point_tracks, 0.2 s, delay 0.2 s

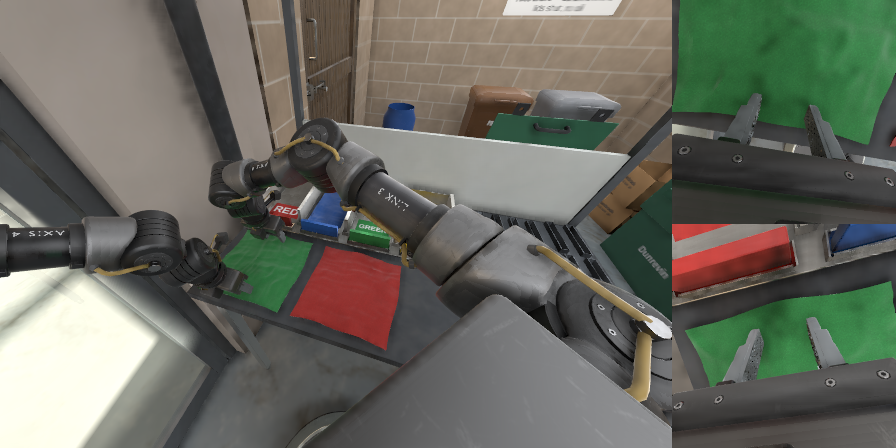R -204 42 743, 10 46 88, 95 20 -22, 50. L -263 169 608, 10 47 88, 95 21 -22, 50. Base. Head -32 43. Camera 565, 0 -73 -68
0: (258.9, 218.3, 0.637)
1: (264.1, 233.4, 0.751)
2: (283.1, 238.0, 0.735)
10: (212.7, 273.3, 0.503)
11: (249.4, 288.7, 0.601)
12: (227.2, 281.7, 0.616)
base: (0.000, 0.000, 0.000)
head: (-0.551, 0.749)

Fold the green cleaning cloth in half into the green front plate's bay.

0: (259.3, 219.7, 0.641)
1: (264.4, 234.6, 0.754)
2: (283.2, 239.2, 0.739)
10: (213.4, 274.7, 0.506)
11: (249.8, 289.7, 0.604)
12: (227.7, 282.8, 0.619)
head: (-0.549, 0.749)
